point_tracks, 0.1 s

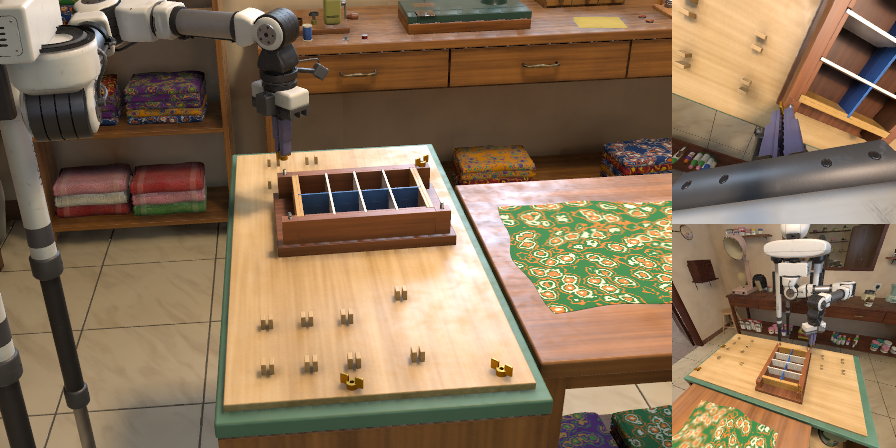R -99 -143 1602, 3 88 47, 68 33 -65, 3. Base. Camera 743, -2 -88 -46
0: (278.5, 85.1, 1.545)
1: (278.2, 144.8, 1.609)
2: (286.2, 148.2, 1.594)
base: (0.000, 0.000, 0.000)

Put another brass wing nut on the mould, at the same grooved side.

0: (278.7, 91.4, 1.539)
1: (279.1, 151.4, 1.602)
2: (285.9, 154.5, 1.588)
